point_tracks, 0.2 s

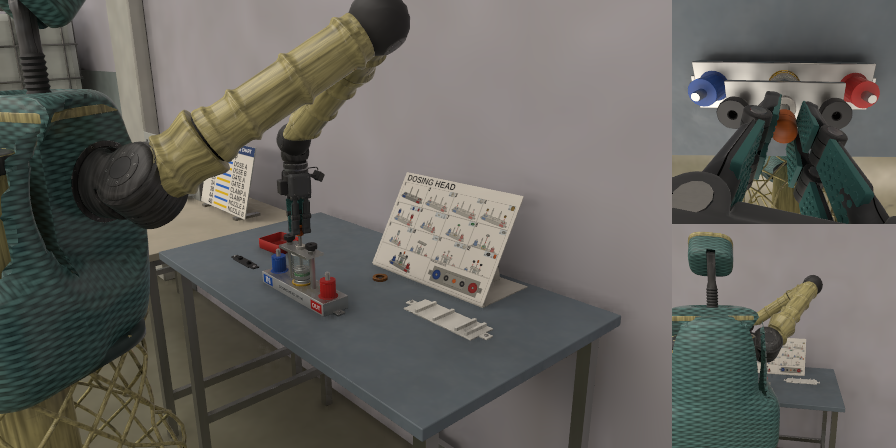R -97 6 1566, 4 95 30, 36 26 -89, 18. Base. Camera 668, -4 -95 -30
0: (295.8, 180.9, 1.531)
1: (296.3, 223.2, 1.583)
2: (300.6, 227.0, 1.549)
base: (0.000, 0.000, 0.000)

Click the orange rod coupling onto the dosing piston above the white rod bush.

0: (295.8, 182.1, 1.532)
1: (296.8, 224.7, 1.581)
2: (300.2, 227.7, 1.555)
